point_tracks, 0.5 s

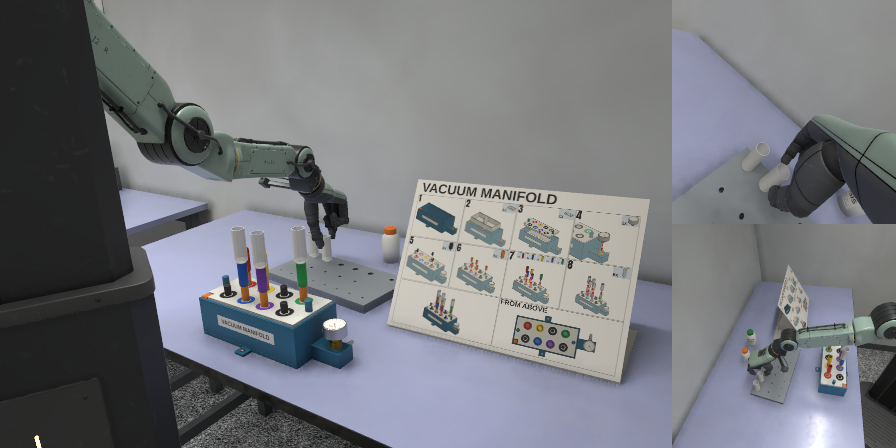R -25 32 1415, 10 93 36, 48 -36 80, 22, tips 19 28 148, 20 85 150, 8 52 89, -13 48 80. Base. Camera 545, -6 -95 -31
0: (320.0, 190.2, 1.372)
1: (320.9, 239.1, 1.399)
2: (329.1, 232.8, 1.432)
3: (0.019, 0.028, 0.148)
4: (0.020, 0.085, 0.150)
5: (0.008, 0.052, 0.089)
6: (-0.013, 0.048, 0.080)
base: (0.000, 0.000, 0.000)

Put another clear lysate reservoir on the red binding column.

0: (319.9, 191.9, 1.374)
1: (321.6, 240.2, 1.404)
2: (328.4, 234.9, 1.431)
3: (0.019, 0.034, 0.148)
4: (0.021, 0.078, 0.150)
5: (0.008, 0.053, 0.089)
